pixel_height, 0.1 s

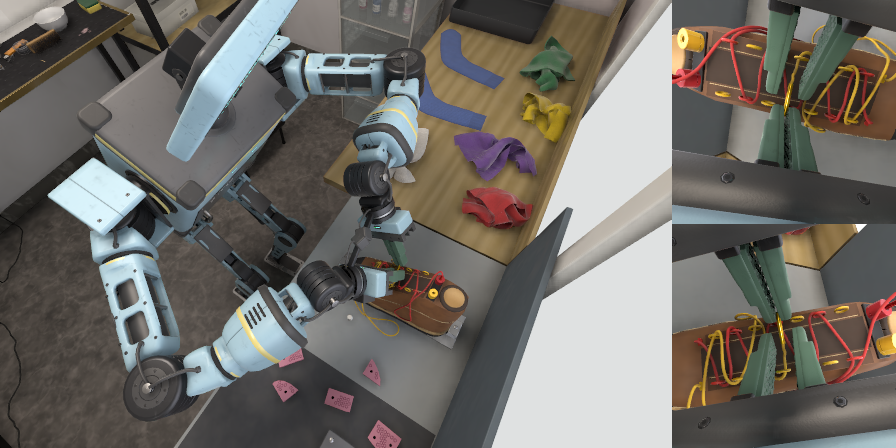R 100 723 278, 72 61 33, 69 -59 -42, 18. L 114 718 311, 37 79 -49, -69 58 43, 3. Base. Camera 876, -4 87 49, 100 4 0

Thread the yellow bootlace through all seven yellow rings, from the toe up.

R393274152 L399258159500500500497 B500500500
